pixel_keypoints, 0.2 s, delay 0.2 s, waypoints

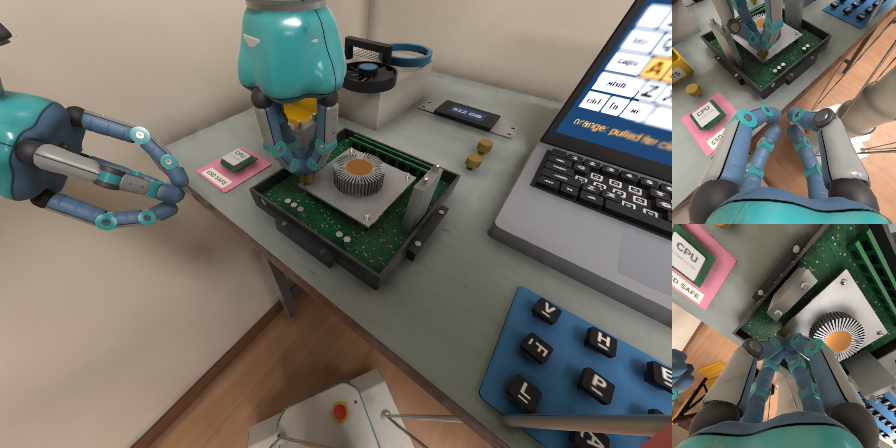R -34 -67 260, -1 64 77, 76 50 -41, 0, tips 0 -7 124, 7 0 124, 0 6 124, -7 0 124. L -160 -30 234, 81 31 49, 47 15 -87, 14, tips 0 14 123, 13 0 123, 0 -14 123, -14 0 123. Base. Head -21 50. Camera 1066, 0 -64 -77

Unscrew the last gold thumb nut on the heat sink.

R453197522459409497477409531t500505497i492500496m500493496r508500496 L145360503330452496335451512t500500500i500500500m500500500r500500500 B500500500
